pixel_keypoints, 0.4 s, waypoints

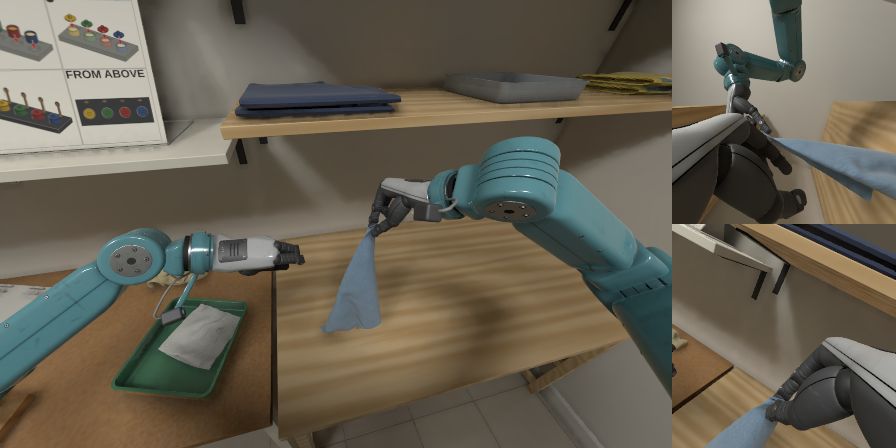R 73 6 418, -36 66 66, -29 -75 59, 0, tips 15 40 125, 16 53 126, 6 45 63. L -86 75 428, 46 27 85, -87 31 37, 11, tips 15 -29 123, 16 -65 124, 6 -44 73. Base. Head -12 38. Camera 635, 0 -79 -62

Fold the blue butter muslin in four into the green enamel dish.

R572414460539502476535490475t503533484i507468483m500500500 L390553517440577497454563499t500503500i500497500m500500501 B500500500 E499500
